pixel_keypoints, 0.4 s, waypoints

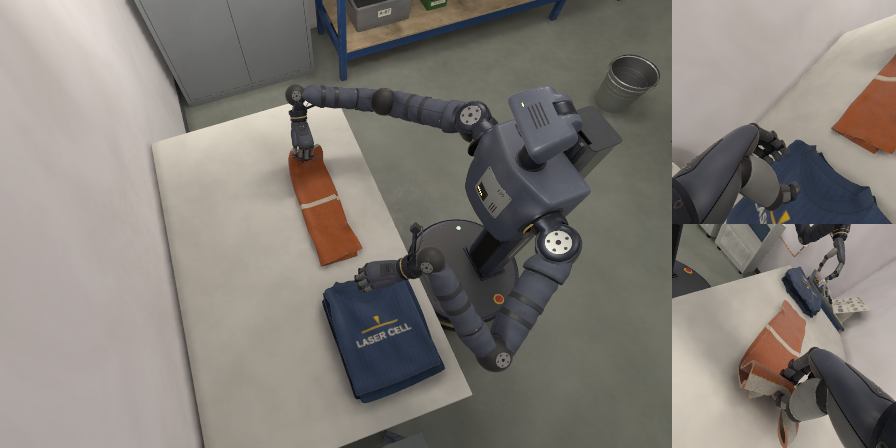R -115 -257 1502, -13 53 84, 33 82 -47, 6, tips 16 41 123, 22 62 126, 4 61 126, -13 55 122, -28 56 110. L 105 158 1174, -15 43 89, 99 3 14, 39, tips 15 -20 124, 21 -74 125, 4 -74 125, -13 -74 122, -28 -77 109. Base. Camera 2113, -4 -43 -90

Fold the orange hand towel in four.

R473363464470394466471399470t501512496i499488496m500493497r500501500l500500500 L545559500546579501524579500t500500500i500501500m500500500r500501500l500500500 B500500500
